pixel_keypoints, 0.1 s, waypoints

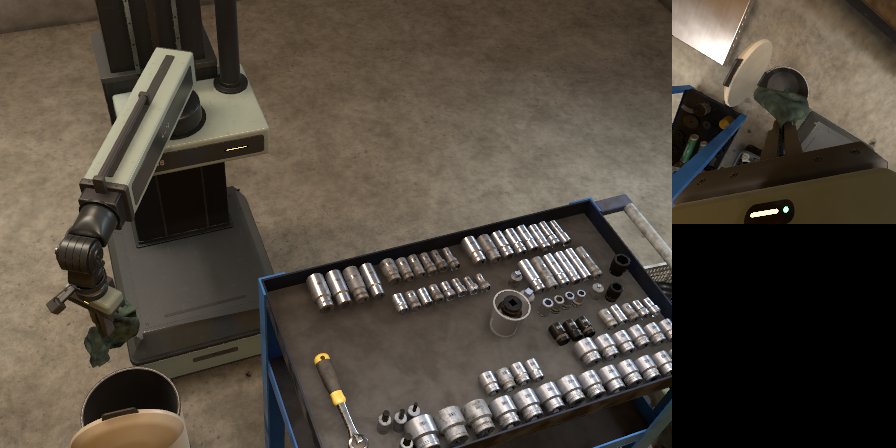R -495 222 1559, -6 64 76, -90 -37 24, 5. Camera 2063, 5 -66 -75

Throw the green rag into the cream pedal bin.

R262618515276666515269661514
